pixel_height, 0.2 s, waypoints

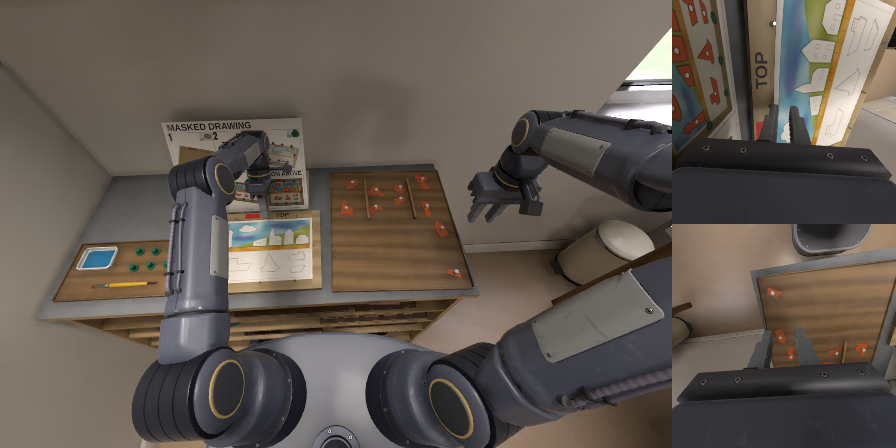R 328 499 356, 0 100 0, -100 0 0, 30. L -230 714 524, 2 89 -46, 4 -46 -89, 14. Base. Head 0 56. Camera 771, 0 83 56, 100 0 0

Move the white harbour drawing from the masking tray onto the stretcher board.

R480216272500500500500 L263205080521500501500 B500500500 E500500
